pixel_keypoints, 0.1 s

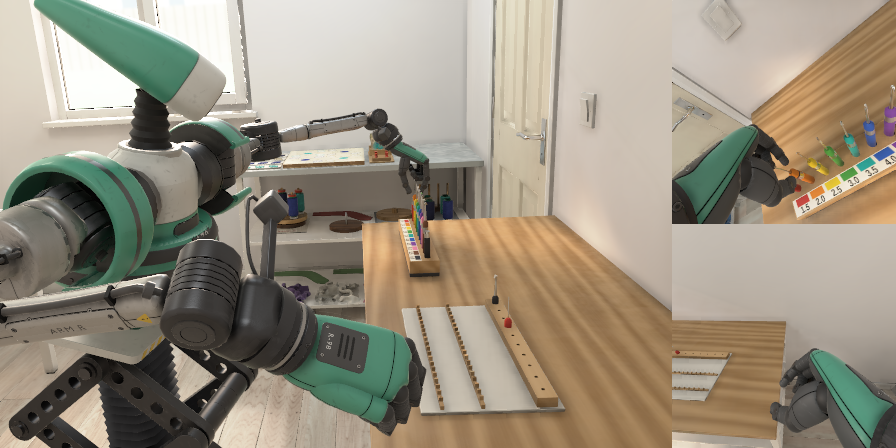R 45 158 566, 20 60 78, 96 3 -27, 13, tips 15 27 124, 15 67 126, 6 44 74, -10 41 66, -21 39 60. L 220 -97 1649, 5 96 28, -100 4 3, 8, tips 15 -30 124, 15 -63 125, 6 -44 74, -10 -40 66, -22 -39 60. Base. Camera 522, -5 -96 -28

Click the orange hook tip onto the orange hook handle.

R525660500527742501565749499t500500500i499500500m500500500r500500500l500500500 L577385501575449501582448501t499500500i500499500m500500500r500500500l500500500 B500500500
